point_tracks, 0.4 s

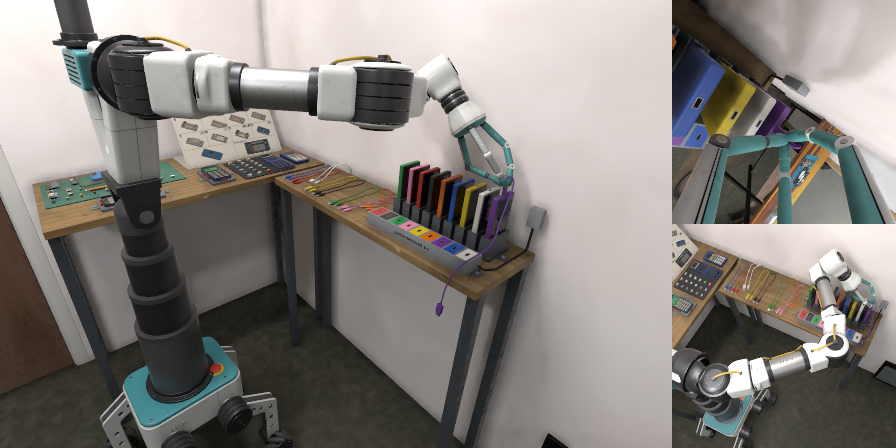R 384 -94 870, 49 87 -7, 51 -35 -78, 0, tips 0 -1 195, 7 5 200, -7 5 199. Base. Camera 1358, 0 -88 -47
0: (475.5, 137.2, 0.879)
1: (498.7, 183.8, 0.878)
2: (506.2, 180.0, 0.863)
3: (0.000, -0.001, 0.195)
4: (0.007, 0.005, 0.200)
5: (-0.007, 0.005, 0.199)
base: (0.000, 0.000, 0.000)

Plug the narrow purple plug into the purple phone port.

0: (475.5, 138.1, 0.880)
1: (495.3, 186.2, 0.886)
2: (509.4, 179.1, 0.857)
3: (0.000, -0.020, 0.202)
4: (0.013, 0.006, 0.200)
5: (-0.011, 0.006, 0.200)
